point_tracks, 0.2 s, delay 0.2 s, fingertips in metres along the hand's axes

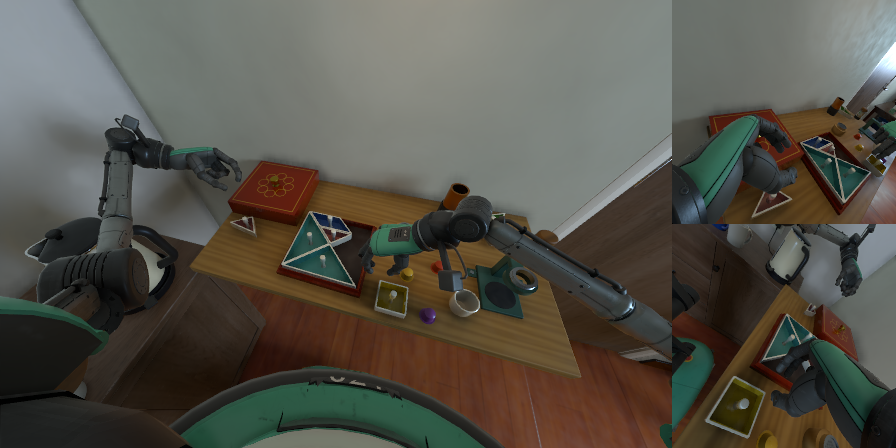R 101 100 501, 0 63 77, -95 -24 20, 28, tips 15 26 124, 24 68 125, 6 68 125, -10 41 66, -22 40 59. L -272 -110 573, 71 69 17, -51 66 -54, 30, tips 15 -24 124, 23 -69 125, 7 -69 126, -10 -41 66, -21 -39 59. Base. Head 8 48. Camera 543, -1 -64 -77
0: (390.0, 236.2, 0.409)
1: (390.6, 270.8, 0.497)
2: (369.6, 264.8, 0.506)
3 thumb: (0.015, 0.026, 0.124)
4 index: (0.024, 0.068, 0.125)
5 middle: (0.006, 0.068, 0.125)
6 ring: (-0.010, 0.041, 0.066)
7 little: (-0.022, 0.040, 0.059)
10: (190.6, 145.0, 0.553)
11: (221.2, 185.4, 0.560)
12: (236.2, 174.5, 0.587)
13 thumb: (0.015, -0.024, 0.124)
14 index: (0.023, -0.069, 0.125)
15 middle: (0.007, -0.069, 0.126)
16 ring: (-0.010, -0.041, 0.066)
17 little: (-0.021, -0.039, 0.059)
base: (0.000, 0.000, 0.000)
head: (0.132, 0.840)

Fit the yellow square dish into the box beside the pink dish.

0: (409.5, 258.3, 0.395)
1: (406.7, 290.2, 0.483)
2: (384.6, 283.8, 0.492)
6 ring: (-0.010, 0.040, 0.066)
7 little: (-0.021, 0.040, 0.059)
10: (190.6, 144.9, 0.553)
11: (221.2, 185.5, 0.560)
12: (236.2, 174.5, 0.587)
13 thumb: (0.015, -0.025, 0.124)
16 ring: (-0.010, -0.041, 0.065)
